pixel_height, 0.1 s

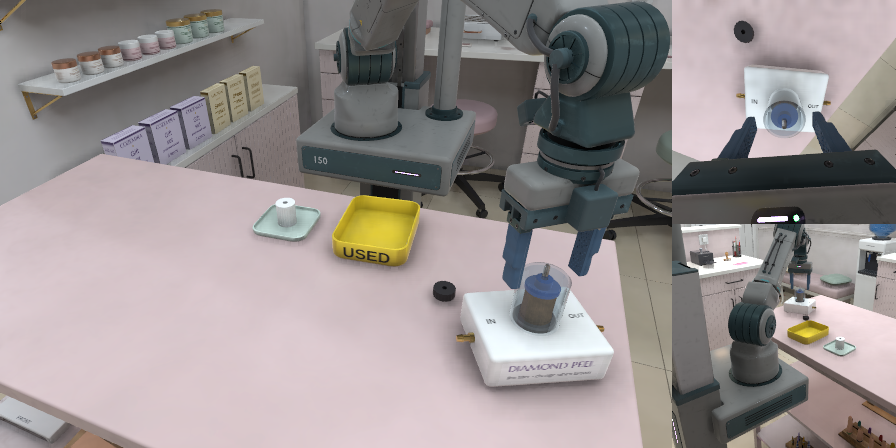R 214 320 397, 0 100 0, 97 0 23, 70. Base. Camera 445, -2 54 84, 100 4 0

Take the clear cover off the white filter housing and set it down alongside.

R542281107500500500500 B500500500
